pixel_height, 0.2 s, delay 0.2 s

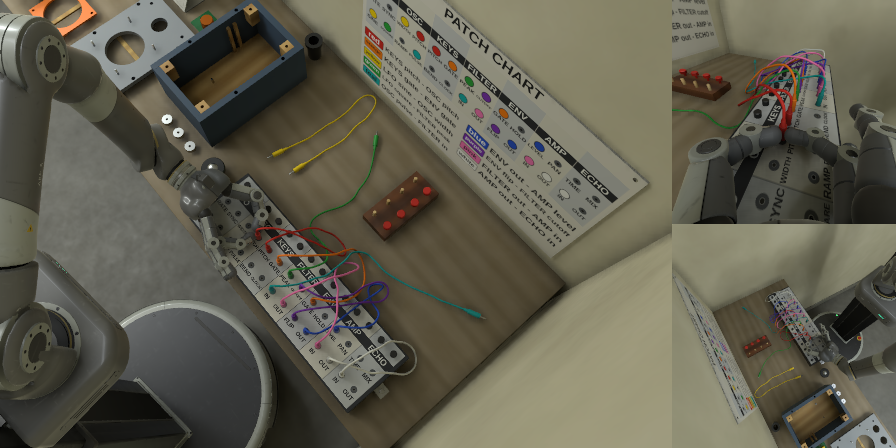R -183 1111 350, 76 33 -56, -58 -3 -81, 3, tips 0 -15 159, 30 94 176, 0 11 161, -30 98 175. Base. Camera 1184, -2 95 32, 100 2 0

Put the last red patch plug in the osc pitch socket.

R255234073500500500502t500498500i500500500m500502500r500499500 B500500500
